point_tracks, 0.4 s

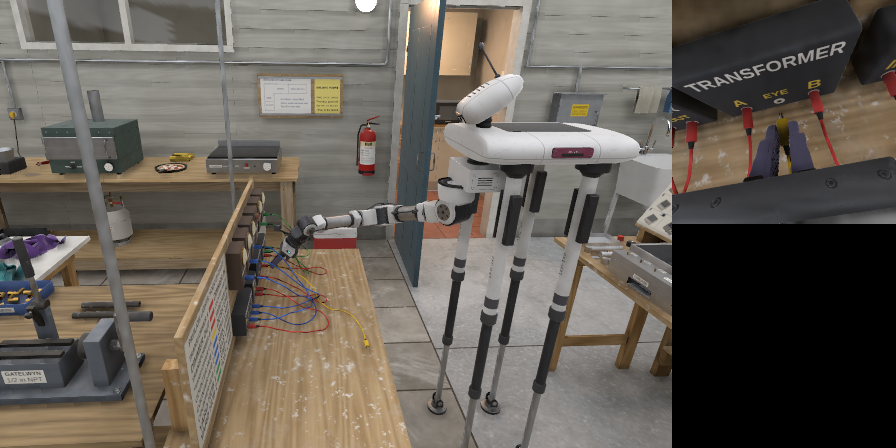R -261 167 1707, -65 72 24, -5 -35 93, 13. Base. Camera 889, 1 -93 -37
0: (290.2, 242.8, 1.678)
1: (271.6, 265.1, 1.691)
2: (272.4, 261.6, 1.722)
base: (0.000, 0.000, 0.000)

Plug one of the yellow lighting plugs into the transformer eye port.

0: (288.3, 247.5, 1.685)
1: (269.8, 268.9, 1.703)
2: (270.3, 266.6, 1.722)
